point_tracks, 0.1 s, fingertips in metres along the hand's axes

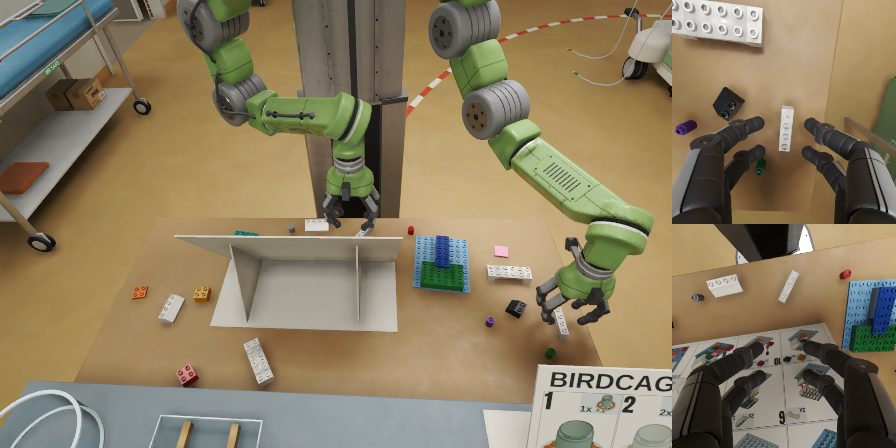R 36 -13 890, 7 68 73, 98 10 -18, 43, tips 19 -30 146, 18 29 146, -18 29 146, -18 -30 146. L 467 179 822, 7 68 73, 100 0 -9, 44, tips 18 30 147, 18 -30 147, -18 -30 147, -18 30 147. Base. Camera 802, -7 -68 -73
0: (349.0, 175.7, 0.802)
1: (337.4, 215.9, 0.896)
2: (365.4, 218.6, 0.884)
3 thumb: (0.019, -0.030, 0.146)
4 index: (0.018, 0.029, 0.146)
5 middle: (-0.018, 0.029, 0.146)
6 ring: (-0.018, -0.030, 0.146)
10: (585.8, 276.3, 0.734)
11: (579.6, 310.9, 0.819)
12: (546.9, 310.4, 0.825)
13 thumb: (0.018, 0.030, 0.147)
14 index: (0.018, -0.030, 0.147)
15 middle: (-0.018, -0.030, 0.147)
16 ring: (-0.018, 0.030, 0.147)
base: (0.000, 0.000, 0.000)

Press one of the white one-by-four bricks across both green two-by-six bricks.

0: (349.1, 175.7, 0.803)
1: (337.6, 216.0, 0.896)
2: (365.5, 218.7, 0.884)
4 index: (0.018, 0.030, 0.146)
10: (583.5, 284.3, 0.747)
11: (575.2, 318.0, 0.831)
12: (547.8, 316.3, 0.838)
13 thumb: (0.018, 0.024, 0.147)
14 index: (0.018, -0.026, 0.147)
15 middle: (-0.018, -0.025, 0.147)
16 ring: (-0.018, 0.025, 0.147)
